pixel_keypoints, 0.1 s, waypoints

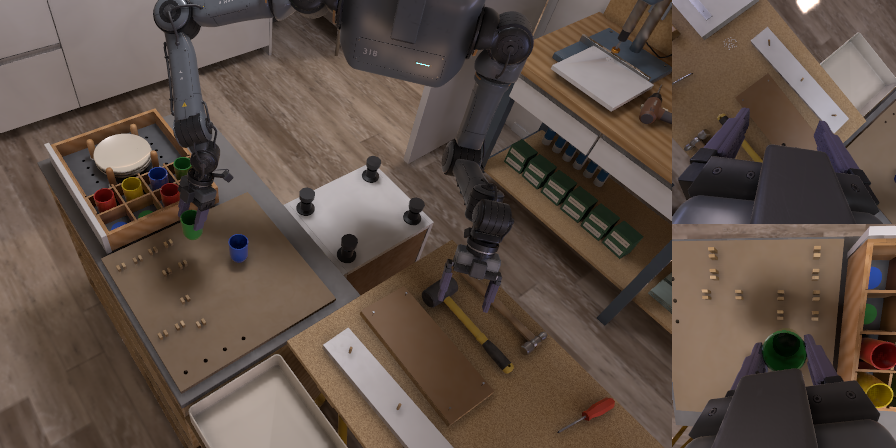R -404 -15 1574, -32 77 55, -75 -57 35, 56. L 294 174 1301, -21 91 36, -97 -25 5, 94. Camera 1443, 11 -62 -78

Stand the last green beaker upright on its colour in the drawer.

R349426509347487510334465510 L641542500602602500650620500
